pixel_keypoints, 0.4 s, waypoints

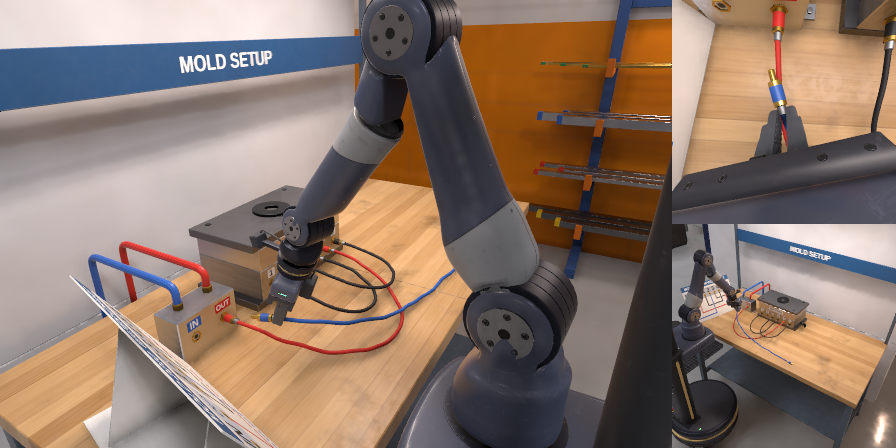R -108 176 865, -28 79 54, 21 -50 84, 9. Base. Camera 588, -3 -92 -39

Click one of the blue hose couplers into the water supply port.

R425588468410660476416650468 B500500500
